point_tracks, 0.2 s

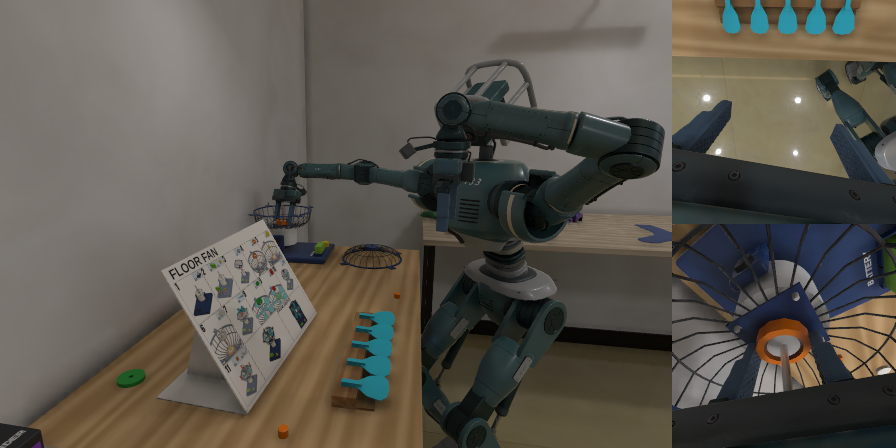R -216 -19 1638, -16 98 -8, 88 11 -47, 53. L 221 -11 804, 0 97 24, 39 -22 90, 110. Base. Camera 507, 0 -97 -23
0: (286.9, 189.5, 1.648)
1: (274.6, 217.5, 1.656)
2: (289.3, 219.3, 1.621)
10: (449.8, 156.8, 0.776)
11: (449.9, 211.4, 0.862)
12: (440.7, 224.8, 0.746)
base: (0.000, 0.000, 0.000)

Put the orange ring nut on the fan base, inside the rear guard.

0: (286.8, 189.5, 1.648)
1: (275.6, 217.6, 1.653)
2: (288.4, 219.1, 1.623)
10: (449.5, 156.9, 0.776)
11: (449.7, 211.5, 0.863)
12: (440.5, 224.9, 0.746)
